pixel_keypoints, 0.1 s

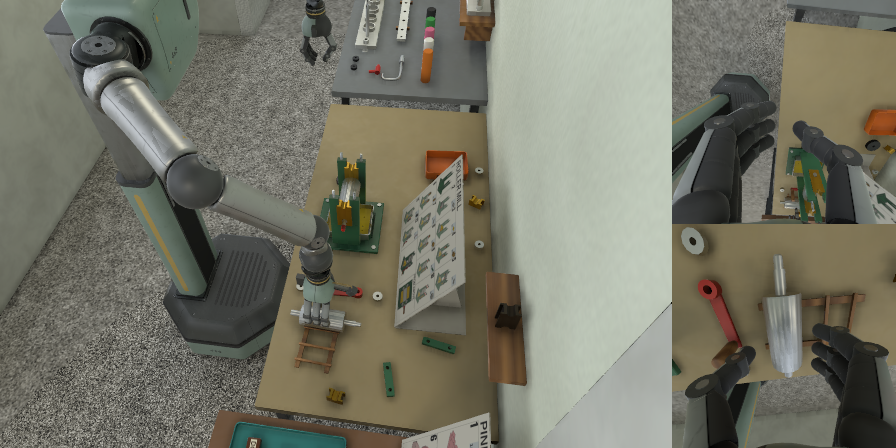R -36 217 1337, 4 62 78, -23 77 -60, 65, tips 0 -43 145, 23 40 146, 0 40 147, -23 40 147. L -54 -542 1649, 4 63 78, 99 9 -13, 20, tips 0 20 145, 23 -18 147, 0 -18 147, -23 -18 147. Base. Camera 1277, -5 -62 -78

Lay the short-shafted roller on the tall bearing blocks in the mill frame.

R483585501489600503482644499t500500500i500500500m500500500r500500500 L480198500489250500476249500t500500500i500500500m500500500r500501500 B500500500
